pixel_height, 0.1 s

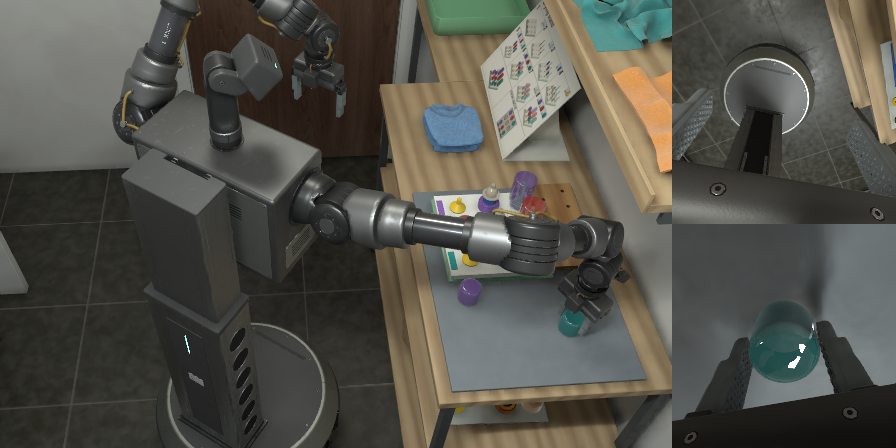R 577 1416 919, 0 100 0, 57 0 -82, 52. L -16 1172 1376, 0 100 0, 85 0 -52, 110. Base. Camera 1458, 2 76 64, 100 -2 0

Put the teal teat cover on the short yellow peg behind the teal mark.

R572318043500500500493 L318101286 B500500500
